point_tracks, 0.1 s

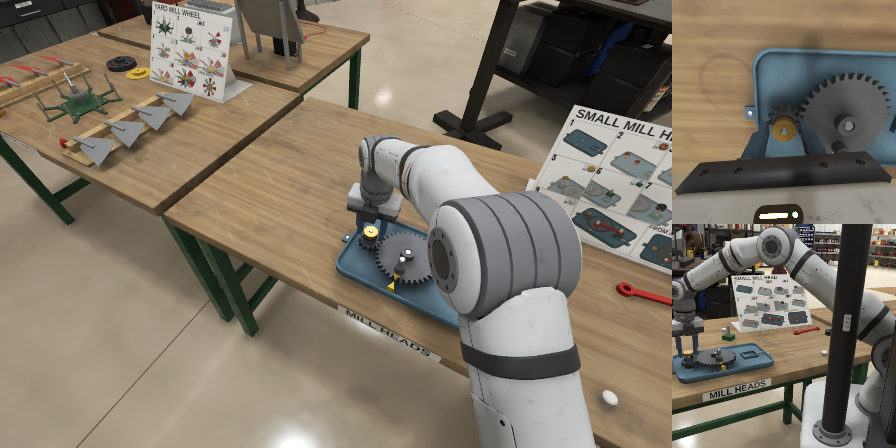R 84 17 783, 0 66 75, 92 29 -25, 43. Base. Head 65 49. Camera 669, 0 -66 -75
0: (374.6, 193.8, 0.693)
1: (357.7, 226.5, 0.791)
2: (382.7, 234.2, 0.776)
base: (0.000, 0.000, 0.000)
head: (1.139, 0.850)

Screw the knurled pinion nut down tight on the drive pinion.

0: (374.6, 193.5, 0.692)
1: (357.5, 226.8, 0.790)
2: (382.9, 233.4, 0.776)
